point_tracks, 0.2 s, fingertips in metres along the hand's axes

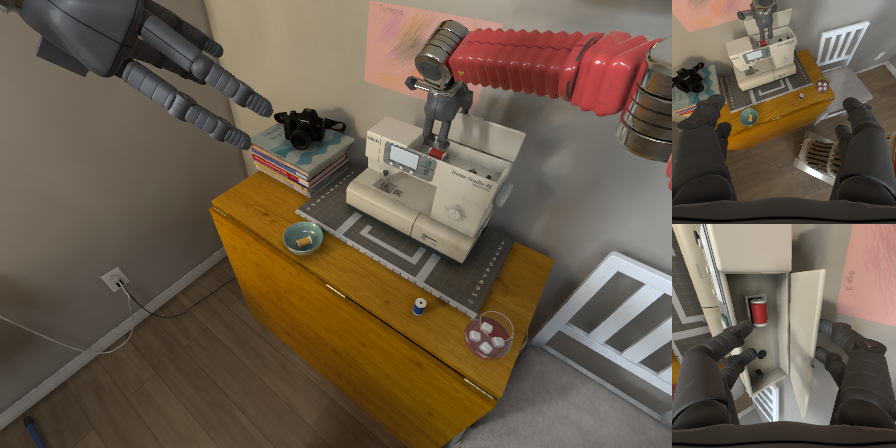R 264 -234 748, 35 23 91, 50 -87 2, 69, tips 18 -42 147, 18 43 147, -18 43 147, -18 -43 146. L -117 -141 329, 62 19 76, 50 66 -56, 126, tips 18 74 147, 18 -74 147, -18 -74 147, -18 74 147. Camera 754, 0 -69 -73
0: (444.9, 93.6, 0.639)
1: (437.7, 140.1, 0.747)
2: (456.1, 107.7, 0.749)
3 thumb: (0.018, -0.042, 0.147)
4 index: (0.018, 0.043, 0.147)
5 middle: (-0.018, 0.043, 0.147)
6 ring: (-0.018, -0.043, 0.146)
10: (80.0, 4.6, 0.238)
11: (246.4, 120.3, 0.288)
12: (203.6, 60.9, 0.370)
13 thumb: (0.018, 0.074, 0.147)
14 index: (0.018, -0.074, 0.147)
15 middle: (-0.018, -0.074, 0.147)
16 ring: (-0.018, 0.074, 0.147)

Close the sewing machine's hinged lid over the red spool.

0: (438.8, 101.6, 0.632)
1: (429.8, 150.8, 0.735)
2: (448.6, 120.0, 0.745)
5 middle: (-0.018, 0.043, 0.146)
10: (80.0, 4.6, 0.237)
11: (246.5, 120.4, 0.288)
12: (203.6, 60.8, 0.370)
